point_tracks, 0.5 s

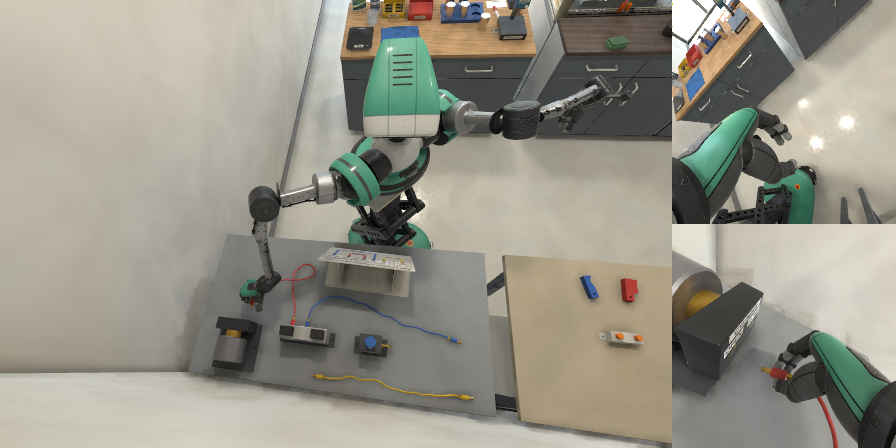R -357 328 1341, -3 60 80, -98 -16 8, 9, tips 14 33 125, 23 59 125, 6 57 125, -10 43 56, -22 42 51. L 881 -373 1210, 4 68 73, -21 72 -66, 29, tips 15 -25 125, 24 -69 126, 7 -69 126, -10 -40 66, -21 -39 59. Base. Camera 1355, -11 -42 -90
0: (246.0, 287.5, 1.245)
1: (254.7, 300.4, 1.340)
2: (248.1, 299.1, 1.342)
3: (0.014, 0.033, 0.125)
4: (0.023, 0.059, 0.125)
5: (0.006, 0.057, 0.125)
6: (-0.010, 0.043, 0.056)
7: (-0.022, 0.042, 0.051)
10: (580.1, 95.9, 1.122)
11: (565.4, 129.6, 1.194)
12: (562.0, 123.0, 1.226)
13: (0.015, -0.025, 0.125)
14: (0.024, -0.069, 0.126)
15: (0.007, -0.069, 0.126)
16: (-0.010, -0.040, 0.066)
17: (-0.021, -0.039, 0.059)
base: (0.000, 0.000, 0.000)

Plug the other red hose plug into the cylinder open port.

0: (246.0, 287.5, 1.245)
1: (253.6, 300.2, 1.340)
2: (249.1, 299.3, 1.342)
3: (0.016, 0.045, 0.121)
4: (0.022, 0.052, 0.123)
5: (0.006, 0.054, 0.124)
6: (-0.011, 0.042, 0.056)
7: (-0.021, 0.042, 0.051)
16: (-0.010, -0.040, 0.065)
